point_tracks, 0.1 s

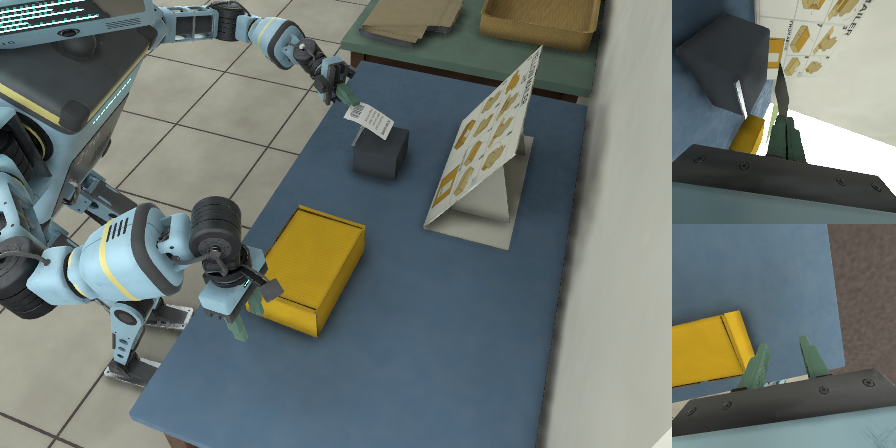R -141 156 937, 11 71 70, -40 67 -62, 42. L 43 -293 1414, 54 69 -49, 13 -64 -75, 0. Base. Camera 1755, -1 -68 -73
0: (230.0, 271.1, 0.854)
1: (256.8, 304.9, 0.957)
2: (237.7, 335.0, 0.918)
10: (326.6, 74.4, 1.473)
11: (353.4, 98.8, 1.406)
12: (352.1, 105.4, 1.422)
base: (0.000, 0.000, 0.000)

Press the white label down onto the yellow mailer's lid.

0: (229.9, 271.3, 0.854)
1: (256.8, 305.1, 0.957)
2: (237.6, 335.2, 0.918)
10: (322.5, 80.4, 1.455)
11: (349.4, 105.4, 1.388)
12: (348.1, 112.1, 1.403)
